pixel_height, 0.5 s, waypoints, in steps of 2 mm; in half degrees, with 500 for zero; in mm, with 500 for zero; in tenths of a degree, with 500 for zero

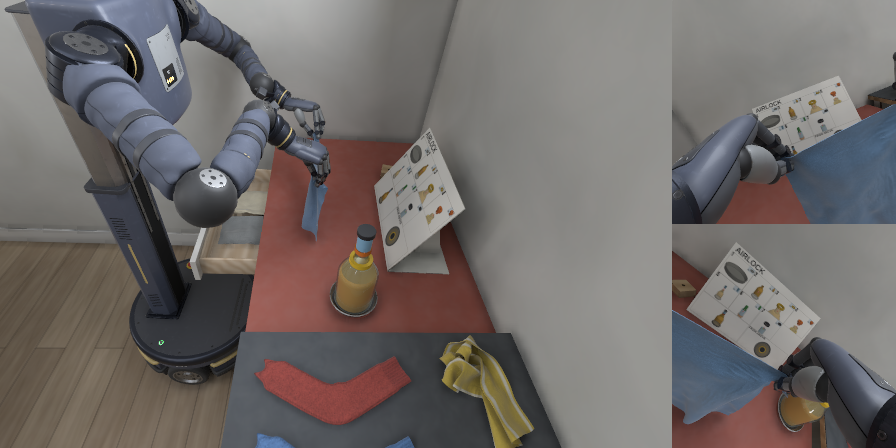R -5 549 755, 18 98 0, 98 -18 5, 0, tips 16 45 125, 22 55 127, 4 50 126, -13 47 122, -28 49 109. L -15 550 978, 43 83 -35, -90 44 -4, 0, tips 14 -40 125, 21 -51 126, 4 -48 125, -13 -47 122, -28 -49 110. Base. Camera 1572, 6 69 72, 100 -8 0

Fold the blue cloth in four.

R327183501500500503500t501518494i499488496m500495497r500500500l500500500 L326140501500500507500t502483494i499511496m500503498r500500500l501499500 B500500500
